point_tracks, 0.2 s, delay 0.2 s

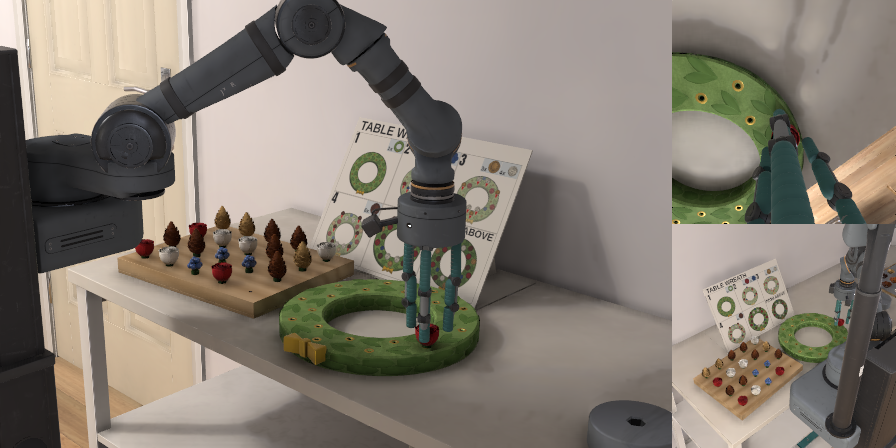R 139 152 1454, 0 95 30, 71 21 -67, 49. Camera 649, 1 -95 -30
0: (429.4, 248.3, 1.418)
1: (409.5, 317.0, 1.477)
2: (444.9, 329.8, 1.431)

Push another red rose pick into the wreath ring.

0: (404.0, 206.3, 1.430)
1: (385.1, 276.1, 1.489)
2: (419.3, 287.6, 1.442)
